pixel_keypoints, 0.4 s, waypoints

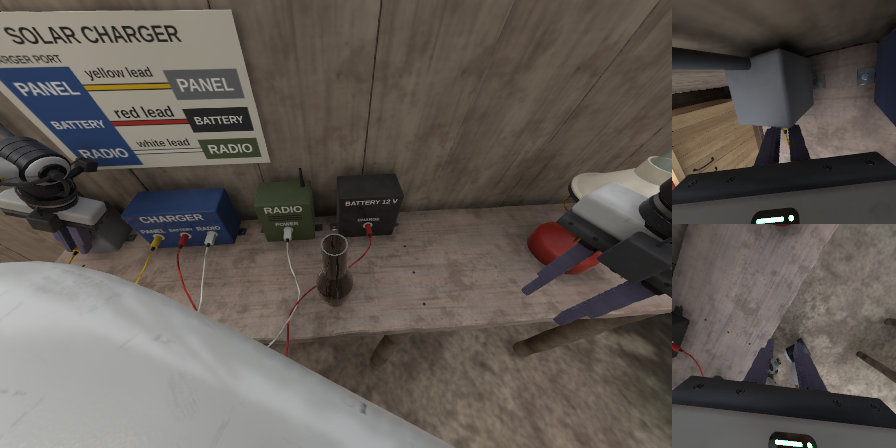R 309 111 324, 0 65 76, 46 67 -58, 37. L -610 53 531, -47 59 65, 88 26 40, 14. Base. Camera 495, 0 -65 -76

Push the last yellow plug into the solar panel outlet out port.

R794545501 L227485499258536506229528492 B500500500
